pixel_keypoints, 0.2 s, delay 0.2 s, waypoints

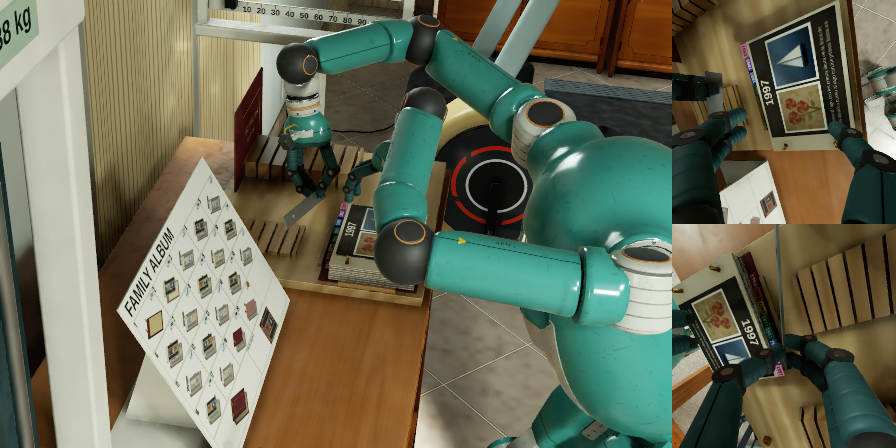R -35 -62 1971, 14 92 37, -88 -6 46, 0, tips 0 -6 144, 12 7 146, -12 7 146. L 73 -29 1887, -28 65 71, 83 54 -16, 92, tips 0 59 146, 12 -48 147, -12 -51 147. Base. Camera 1104, 5 -85 -53

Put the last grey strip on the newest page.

R474348502495444491486444493t500519489i500484492m500483492 L559409487547492494514442491t500486500i500519500m500519500 B499500500
